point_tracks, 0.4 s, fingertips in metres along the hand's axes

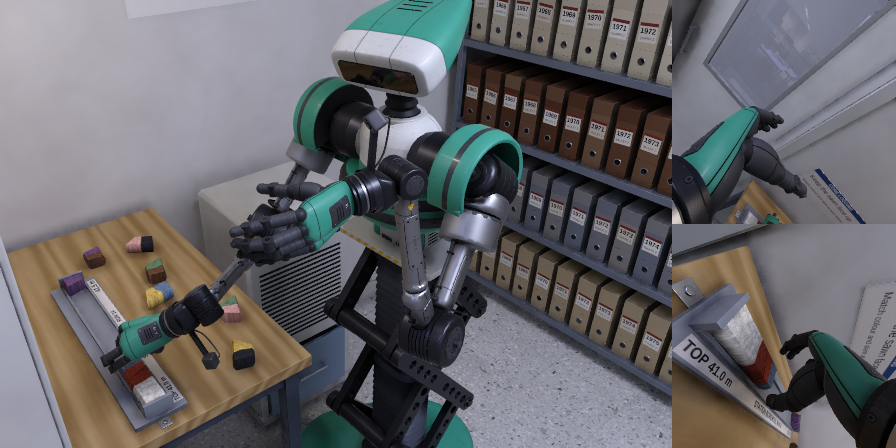R -417 273 1240, -47 42 78, -77 23 -59, 67, tips 15 5 125, 24 88 126, 7 88 125, -9 41 62, -21 39 56. L -114 -18 833, -97 1 23, 18 -57 80, 96, tips 15 12 123, 21 -106 124, 4 -106 125, -13 -107 122, -28 -104 102. Base. Camera 924, -1 -86 -51
0: (144.4, 340.9, 1.147)
1: (151.6, 349.0, 1.266)
2: (110.1, 364.3, 1.214)
3 thumb: (0.015, 0.005, 0.125)
4 index: (0.024, 0.088, 0.126)
5 middle: (0.007, 0.088, 0.125)
6 ring: (-0.009, 0.041, 0.062)
7 little: (-0.021, 0.039, 0.056)
10: (336.8, 208.3, 0.806)
11: (263.4, 188.0, 0.880)
12: (238.8, 234.7, 0.787)
13 thumb: (0.015, 0.012, 0.123)
14 index: (0.021, -0.106, 0.124)
15 middle: (0.004, -0.106, 0.125)
16 ring: (-0.013, -0.107, 0.122)
17 little: (-0.028, -0.104, 0.102)
base: (0.000, 0.000, 0.000)

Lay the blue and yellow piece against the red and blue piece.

0: (153.9, 306.5, 1.181)
1: (151.7, 321.6, 1.294)
2: (115.9, 340.7, 1.229)
3 thumb: (0.015, 0.005, 0.124)
4 index: (0.024, 0.087, 0.126)
5 middle: (0.007, 0.087, 0.125)
6 ring: (-0.010, 0.040, 0.066)
7 little: (-0.021, 0.039, 0.058)
10: (336.9, 207.9, 0.806)
11: (263.4, 187.7, 0.880)
12: (238.9, 234.4, 0.787)
